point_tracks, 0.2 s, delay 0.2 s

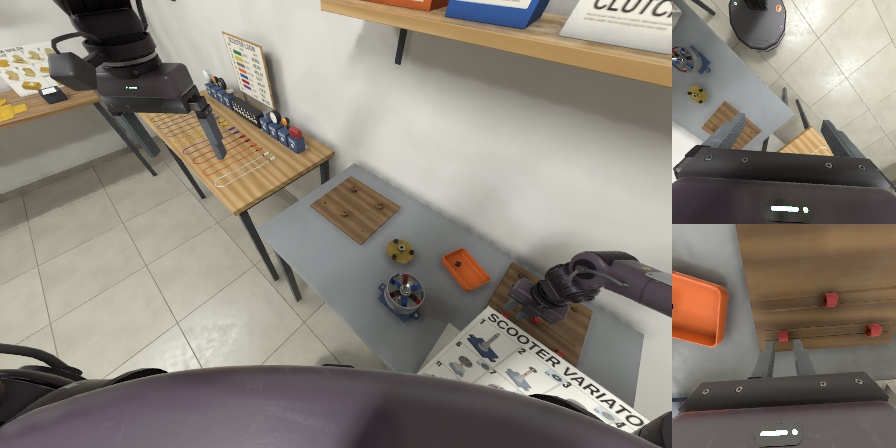R 532 261 671, 0 61 80, 71 56 -43, 26. L -258 -128 384, 0 61 79, -100 -4 3, 110. Base. Camera 757, 0 -61 -79
0: (542.3, 296.2, 0.575)
1: (504.9, 304.5, 0.680)
2: (521.0, 315.8, 0.661)
10: (134.8, 67.1, 0.289)
11: (147.7, 147.2, 0.386)
12: (221.7, 149.6, 0.382)
base: (0.000, 0.000, 0.000)

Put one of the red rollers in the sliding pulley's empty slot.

0: (535.4, 298.5, 0.598)
1: (500.3, 306.2, 0.703)
2: (515.7, 317.1, 0.684)
10: (135.1, 67.2, 0.289)
11: (148.0, 147.1, 0.387)
12: (221.9, 149.5, 0.382)
